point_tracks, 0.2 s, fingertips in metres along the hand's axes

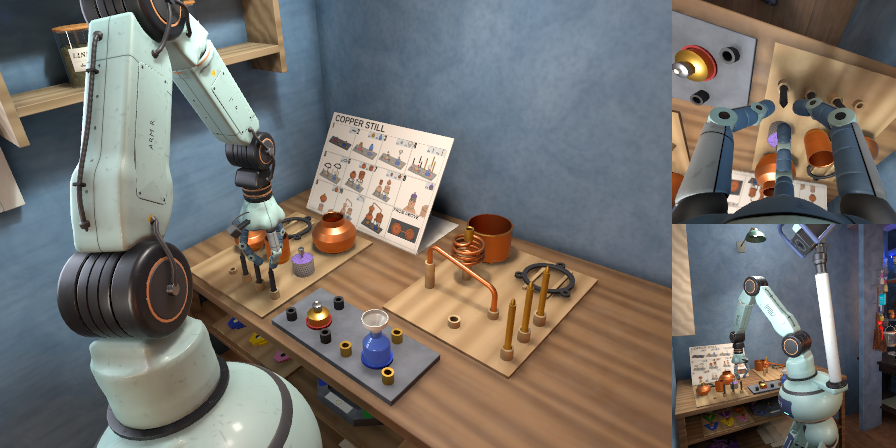R -147 75 1072, 7 87 48, -52 -38 77, 26, tips 0 -21 147, 18 10 147, -18 11 146. Base. Camera 1472, -8 -87 -49
0: (259.7, 208.6, 1.015)
1: (272.2, 261.8, 1.055)
2: (263.6, 252.8, 1.090)
3 thumb: (0.000, -0.021, 0.147)
4 index: (0.018, 0.010, 0.147)
5 middle: (-0.018, 0.011, 0.146)
base: (0.000, 0.000, 0.000)

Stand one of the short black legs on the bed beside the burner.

0: (259.7, 212.5, 1.017)
1: (272.7, 265.2, 1.058)
2: (263.8, 256.0, 1.093)
5 middle: (-0.019, 0.011, 0.146)
